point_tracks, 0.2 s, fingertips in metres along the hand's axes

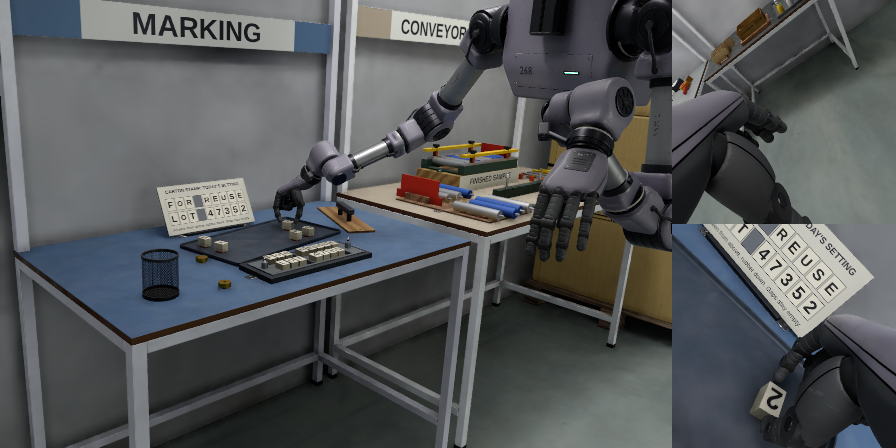R -141 -16 1824, -5 96 26, -90 -16 40, 21, tips 15 22 124, 23 71 125, 5 44 74, -11 40 66, -27 37 59. L 316 25 898, -5 97 25, 60 -17 78, 96, tips 15 12 123, 26 -105 124, 5 -106 125, -16 -106 122, -40 -102 103. Base. Camera 501, 5 -96 -26
0: (288.9, 177.8, 1.793)
1: (293.6, 218.6, 1.816)
2: (281.7, 216.5, 1.832)
3 thumb: (0.015, 0.022, 0.124)
4 index: (0.023, 0.071, 0.125)
5 middle: (0.005, 0.044, 0.074)
6 ring: (-0.011, 0.040, 0.066)
7 little: (-0.027, 0.037, 0.059)
10: (563.3, 158.7, 0.868)
11: (563.5, 233.0, 0.943)
12: (537.3, 248.3, 0.853)
13 thumb: (0.015, 0.012, 0.123)
14 index: (0.026, -0.105, 0.124)
15 middle: (0.005, -0.106, 0.125)
16 ring: (-0.016, -0.106, 0.122)
17 little: (-0.040, -0.102, 0.103)
base: (0.000, 0.000, 0.000)

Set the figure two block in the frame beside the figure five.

0: (288.9, 179.2, 1.795)
1: (292.7, 219.8, 1.819)
2: (282.5, 218.0, 1.833)
3 thumb: (0.015, 0.026, 0.124)
4 index: (0.023, 0.067, 0.125)
5 middle: (0.005, 0.044, 0.073)
10: (563.3, 158.7, 0.868)
11: (563.6, 233.0, 0.943)
12: (537.3, 248.3, 0.853)
